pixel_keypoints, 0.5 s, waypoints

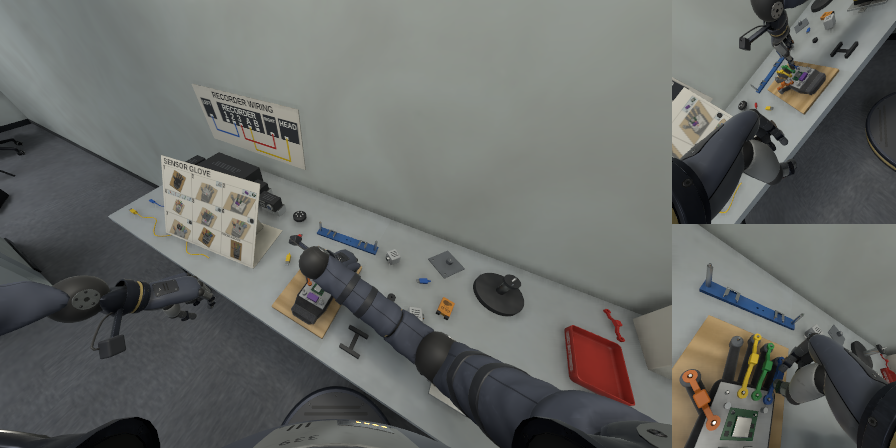R 14 156 705, -1 68 74, 70 -52 49, 4, tips 14 34 124, 16 60 125, 7 45 63, -10 43 56, -22 42 50. L -330 210 547, 0 67 74, -77 48 -43, 14, tips 15 -27 124, 16 -67 126, 6 -44 74, -10 -40 66, -21 -39 59. Base. Head 0 48. Camera 689, 0 -67 -74

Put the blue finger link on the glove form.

R504539500500577497507568503t500495500i500504500m500500500r500500500l500500500 L339593501360632503370621497t500500500i500501500m500501499r500500500l499500499 B500500500 E498497
